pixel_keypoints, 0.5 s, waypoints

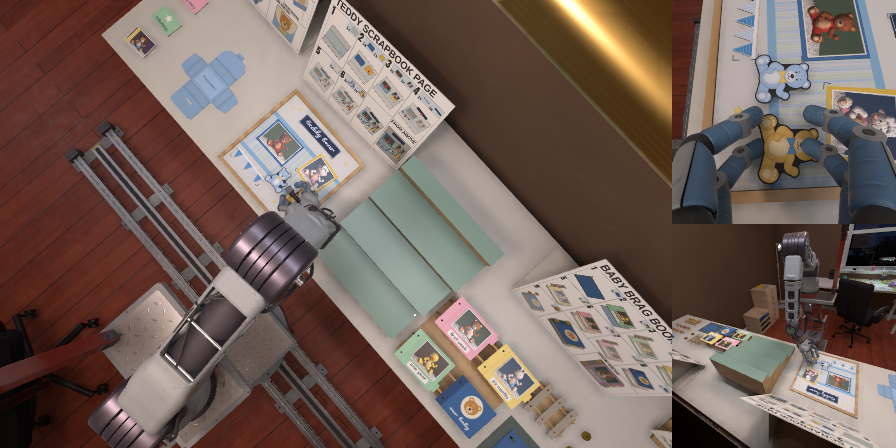R -127 -85 1164, -36 -39 85, 77 -64 3, 37, tips 18 -27 147, 18 26 147, -18 26 146, -18 -26 147. Base. Camera 1192, -1 -6 -100

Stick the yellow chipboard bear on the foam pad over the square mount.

R468481507445472504465449508t500491500i500509500m500518502r500489500 B500500500
